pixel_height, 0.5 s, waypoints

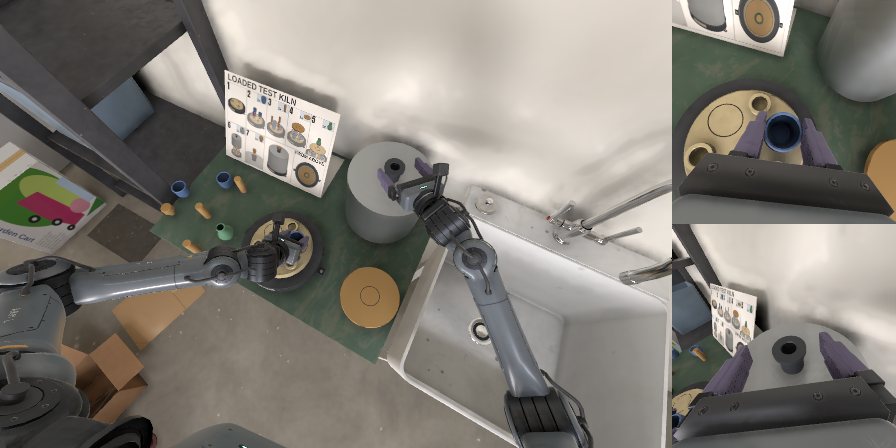R 164 575 408, -31 32 90, 95 0 33, 94. L -117 746 289, 24 77 59, 92 0 -38, 48. Base. Head 20 66. Camera 860, 0 91 41, 100 0 0

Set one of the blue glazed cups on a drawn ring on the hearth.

R399169285 L296238102500500500516 B500500500 E499500
